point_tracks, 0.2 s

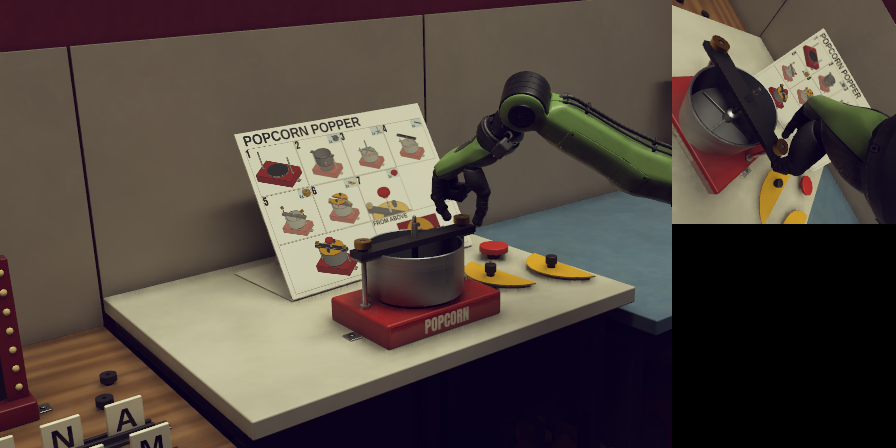R 197 -13 1365, 14 86 48, -84 -15 51, 22, tips 15 21 124, 15 73 126, 6 44 74, -10 40 66. Base. Camera 528, -5 -96 -28
0: (455.3, 145.0, 1.307)
1: (473.0, 216.4, 1.354)
2: (448.5, 212.4, 1.376)
3: (0.015, 0.021, 0.124)
4: (0.015, 0.073, 0.126)
5: (0.006, 0.044, 0.074)
6: (-0.010, 0.040, 0.066)
base: (0.000, 0.000, 0.000)

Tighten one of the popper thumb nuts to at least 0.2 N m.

0: (456.1, 148.4, 1.296)
1: (473.8, 216.1, 1.355)
2: (447.8, 213.0, 1.372)
3: (0.014, 0.021, 0.124)
4: (0.016, 0.072, 0.126)
